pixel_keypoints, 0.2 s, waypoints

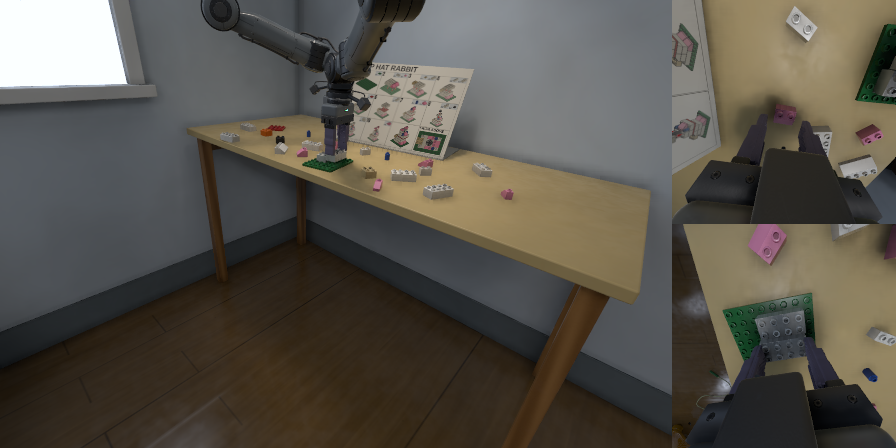R 1 -217 941, -5 89 45, 53 -36 77, 57. L 1 -305 1107, -5 89 45, -60 34 -72, 46. Base. Camera 1026, 5 -89 -46

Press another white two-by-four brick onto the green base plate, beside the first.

R502320501493390505505383497 L501307500493366500505362500 B500500500
